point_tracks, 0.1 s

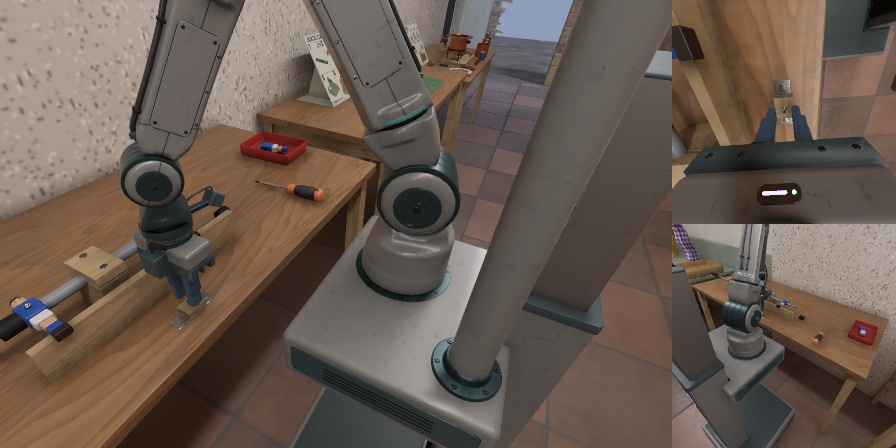R -246 116 586, -4 81 58, 89 30 -35, 22. Base. Camera 490, 3 -80 -59
0: (169.7, 235.6, 0.516)
1: (177.3, 288.2, 0.593)
2: (195.9, 297.5, 0.578)
base: (0.000, 0.000, 0.000)

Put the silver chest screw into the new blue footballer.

0: (171.5, 239.2, 0.519)
1: (178.7, 291.0, 0.597)
2: (197.2, 300.3, 0.582)
